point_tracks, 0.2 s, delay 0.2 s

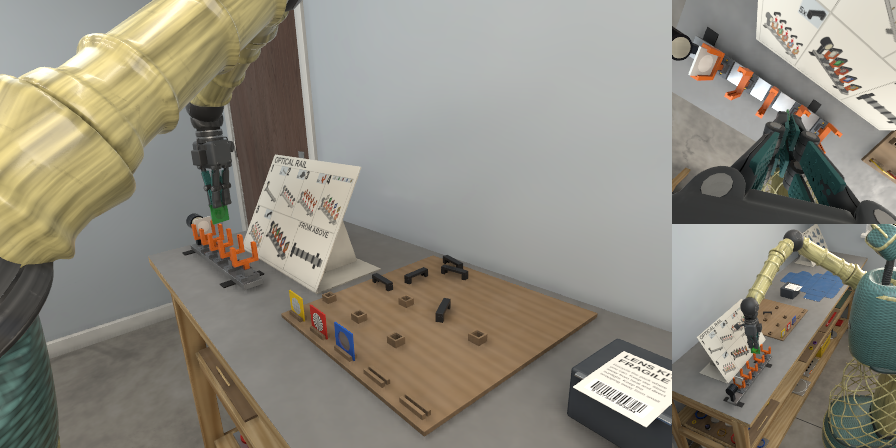R -294 -62 1051, 7 96 28, 79 12 -60, 2. Base. Camera 1284, -8 -95 -30
0: (211.1, 150.8, 1.016)
1: (215.8, 198.2, 1.057)
2: (221.3, 198.9, 1.044)
base: (0.000, 0.000, 0.000)

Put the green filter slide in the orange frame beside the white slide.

0: (200.2, 150.6, 1.087)
1: (206.1, 194.9, 1.130)
2: (209.4, 195.8, 1.115)
